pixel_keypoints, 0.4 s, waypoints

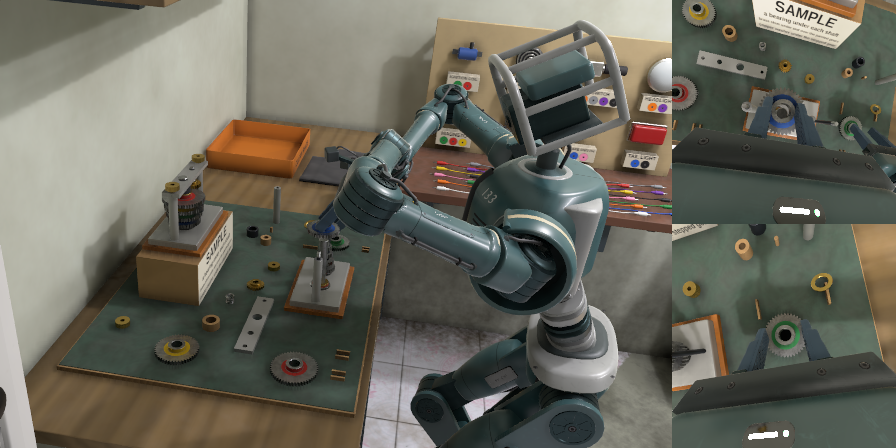R 3 1 1640, -62 65 44, 14 -45 88, 46. L -25 -6 1370, -62 66 43, 14 -45 88, 31. Base. Camera 825, 8 -88 -46

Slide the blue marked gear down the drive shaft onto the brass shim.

R531450499498509500502491500 L524443506489499496487505516 B500500500
